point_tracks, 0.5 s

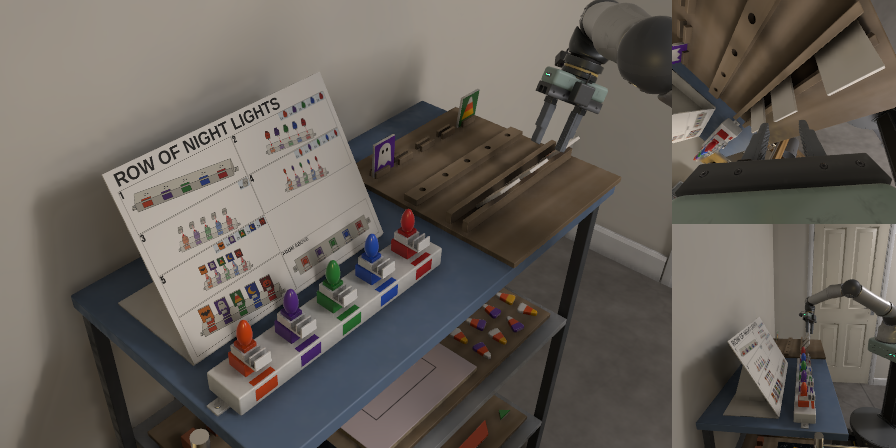R 387 -151 1405, -35 91 25, 91 26 31, 42. Base. Camera 1703, 0 -80 -61
0: (576.8, 76.5, 1.376)
1: (534.7, 134.6, 1.395)
2: (562.8, 144.7, 1.415)
base: (0.000, 0.000, 0.000)

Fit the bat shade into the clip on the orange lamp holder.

0: (613.1, 100.8, 1.395)
1: (554.3, 138.0, 1.410)
2: (568.3, 153.9, 1.412)
